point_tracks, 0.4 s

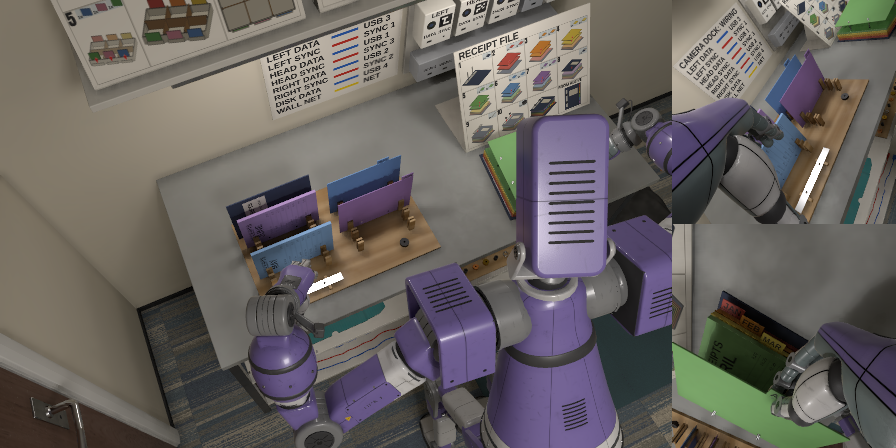R 601 -174 1571, -98 20 3, 12 43 89, 0, tips 15 41 124, 24 53 125, 6 53 125, -10 42 56. L -64 154 1198, 4 46 89, -23 87 -44, 96, tips 15 12 123, 21 -106 124, 4 -106 125, -13 -107 122. Base. Camera 1432, -4 -46 -89
0: (604.5, 148.8, 1.568)
1: (560.6, 155.8, 1.562)
2: (558.9, 159.8, 1.580)
3: (0.015, 0.041, 0.124)
4: (0.024, 0.053, 0.125)
5: (0.006, 0.053, 0.125)
6: (-0.010, 0.042, 0.056)
10: (298.3, 276.3, 1.092)
11: (296.6, 325.6, 1.173)
12: (310.8, 272.9, 1.224)
13: (0.015, 0.012, 0.123)
14: (0.021, -0.106, 0.124)
15: (0.004, -0.106, 0.125)
16: (-0.013, -0.107, 0.122)
base: (0.000, 0.000, 0.000)

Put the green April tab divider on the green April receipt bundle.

0: (602.9, 146.1, 1.551)
1: (556.6, 158.6, 1.569)
2: (556.7, 162.3, 1.589)
3: (0.014, 0.038, 0.125)
4: (0.023, 0.056, 0.125)
5: (0.006, 0.056, 0.125)
6: (-0.010, 0.041, 0.056)
10: (298.3, 276.4, 1.092)
11: (296.5, 325.7, 1.173)
12: (310.7, 273.0, 1.224)
